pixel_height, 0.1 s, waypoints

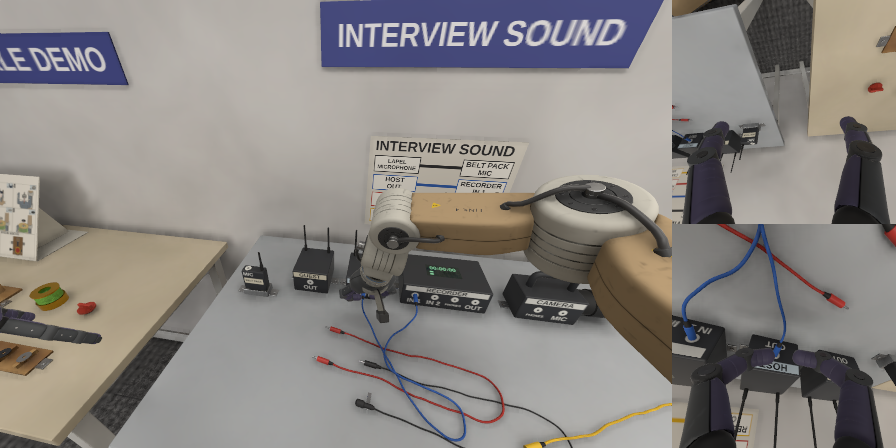R 70 478 428, -4 91 41, -99 1 -12, 18, tips 0 -18 131, 0 17 131. L -451 363 262, 13 87 48, -96 0 27, 126, tips 0 75 146, 0 -74 147. Base. Head -5 32. Camera 561, 0 53 85, 100 0 0

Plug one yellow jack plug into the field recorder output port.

R365305091501472501500t500500500i500501500 L055326198500500500500 B501500500
